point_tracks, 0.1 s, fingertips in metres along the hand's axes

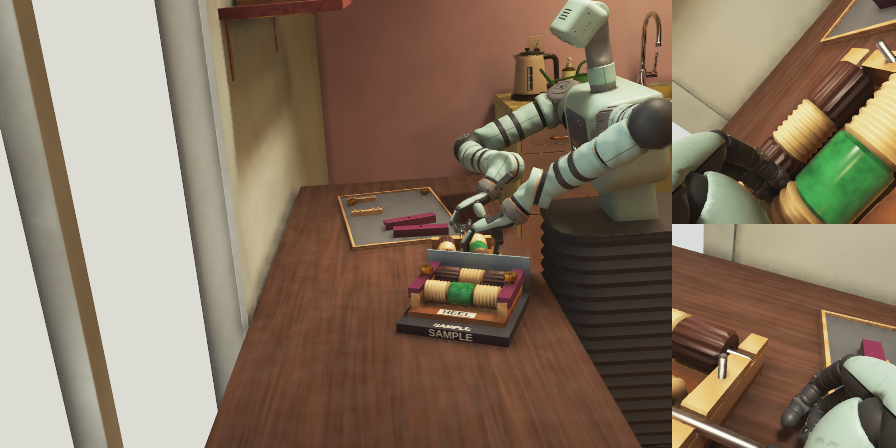R 327 28 1750, -1 97 -23, -98 3 18, 8, tips 14 25 90, 15 54 91, 6 36 62. L 321 73 1577, -9 94 33, 99 12 -8, 38, tips 13 -13 105, 18 -63 105, 3 -64 105. Base. Camera 625, -8 -95 -31
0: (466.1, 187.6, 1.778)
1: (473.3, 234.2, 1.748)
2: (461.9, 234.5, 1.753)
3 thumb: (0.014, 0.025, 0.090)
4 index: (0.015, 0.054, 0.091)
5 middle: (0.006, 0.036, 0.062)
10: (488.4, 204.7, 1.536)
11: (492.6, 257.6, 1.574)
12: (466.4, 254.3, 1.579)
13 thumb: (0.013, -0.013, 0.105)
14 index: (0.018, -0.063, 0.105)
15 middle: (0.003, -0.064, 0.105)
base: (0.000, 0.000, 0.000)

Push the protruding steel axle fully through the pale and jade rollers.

0: (466.4, 189.1, 1.768)
1: (473.7, 236.0, 1.737)
2: (462.0, 236.3, 1.743)
3 thumb: (0.015, 0.025, 0.091)
4 index: (0.015, 0.055, 0.091)
10: (488.4, 203.8, 1.536)
11: (489.1, 256.2, 1.574)
12: (469.9, 253.8, 1.577)
13 thumb: (0.014, -0.028, 0.102)
14 index: (0.018, -0.053, 0.103)
15 middle: (0.003, -0.057, 0.104)
